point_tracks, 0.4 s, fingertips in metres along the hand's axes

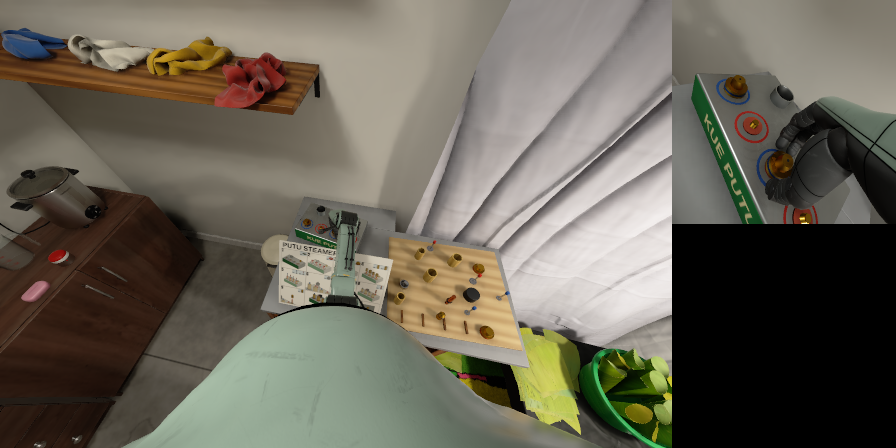R -2 32 1082, -1 59 80, -18 -79 58, 45, tips 19 24 148, 31 88 150, 8 88 150, -13 49 80. Base. Camera 1767, 2 -60 -80
0: (334.8, 213.9, 0.985)
1: (335.8, 235.4, 1.063)
2: (333.4, 224.3, 1.101)
3 thumb: (0.019, 0.024, 0.148)
4 index: (0.031, 0.088, 0.150)
5 middle: (0.008, 0.088, 0.150)
6 ring: (-0.013, 0.049, 0.080)
base: (0.000, 0.000, 0.000)

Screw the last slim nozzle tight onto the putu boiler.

0: (335.5, 213.8, 0.985)
1: (338.9, 234.5, 1.066)
2: (331.0, 225.2, 1.097)
3 thumb: (0.019, 0.023, 0.148)
6 ring: (-0.013, 0.049, 0.079)
